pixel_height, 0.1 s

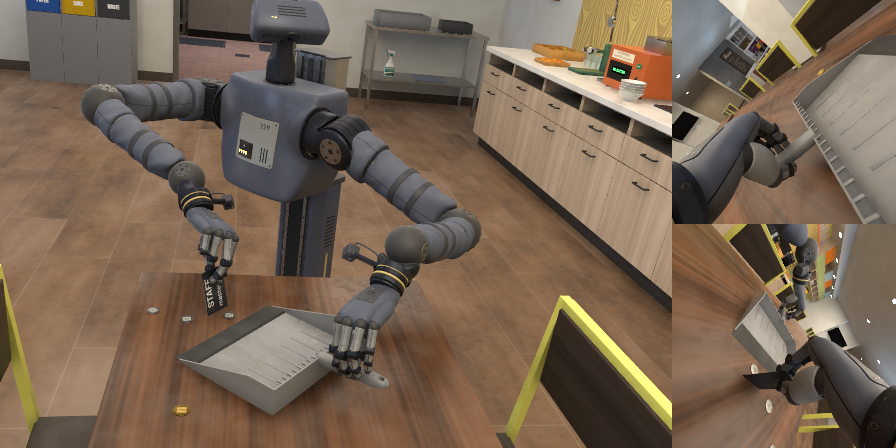R -165 595 1085, -1 85 -53, 76 -34 -55, 0, tips 15 39 124, 24 48 125, 6 50 125, -10 43 56, -22 42 51. L 87 607 858, -2 94 -33, 63 26 73, 19, tips 15 -28 124, 20 -62 125, 4 -61 125, -13 -62 122, -27 -58 109. Camera 661, 4 39 92, 99 -11 0

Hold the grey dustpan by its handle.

R217278066500501500500t506530485i494484492m498487492r500499500l501500500 L348365054500500500485t498488497i500506498m500504499r500501500l500500500
